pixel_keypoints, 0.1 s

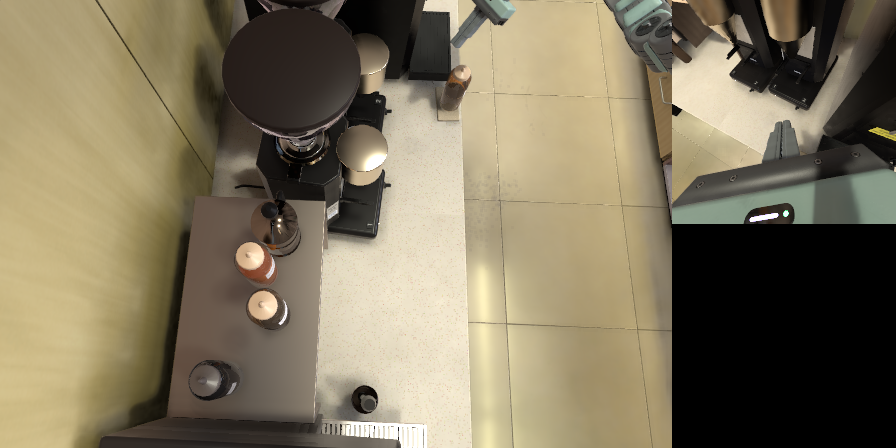R 313 -470 1266, -50 55 67, -56 -79 23, 1. Base. Camera 1398, 0 -28 -96

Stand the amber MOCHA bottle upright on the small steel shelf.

R659176519632246515618220522
